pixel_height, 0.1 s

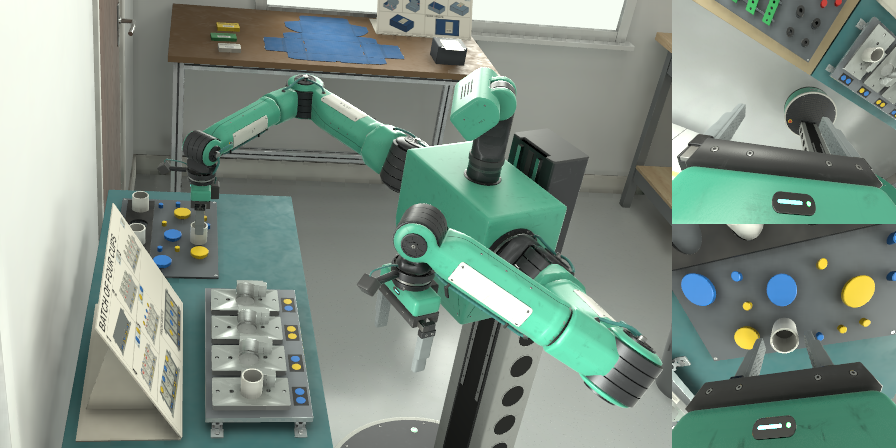R -207 1174 1901, 0 100 0, -13 0 99, 58. L 207 891 1139, 0 100 0, -45 0 89, 110. Camera 1228, 6 51 86, 99 -12 0

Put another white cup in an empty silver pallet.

R198223051500500500500 L399340337500500500500
